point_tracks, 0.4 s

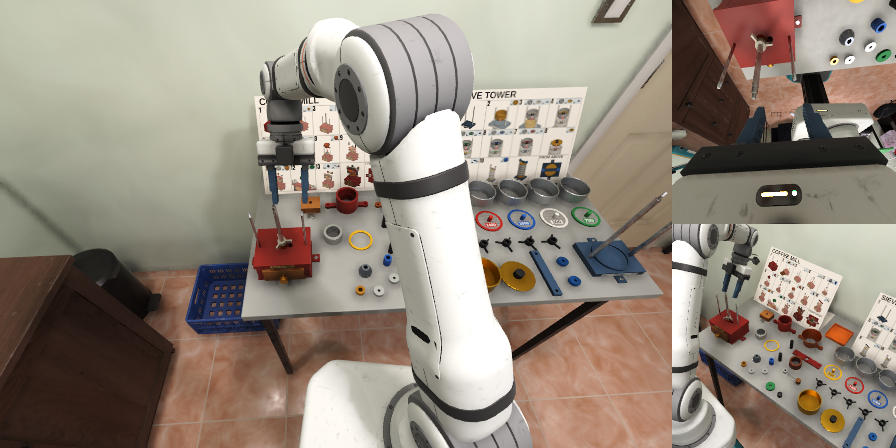R -98 -57 656, 1 93 38, 100 -2 2, 52. Base. Camera 731, 0 -63 -78
0: (285.3, 138.8, 0.611)
1: (272.4, 196.8, 0.655)
2: (306.0, 196.2, 0.657)
base: (0.000, 0.000, 0.000)

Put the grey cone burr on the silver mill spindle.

0: (330.5, 163.9, 0.639)
1: (314.0, 217.3, 0.684)
2: (346.1, 217.9, 0.684)
base: (0.000, 0.000, -0.001)
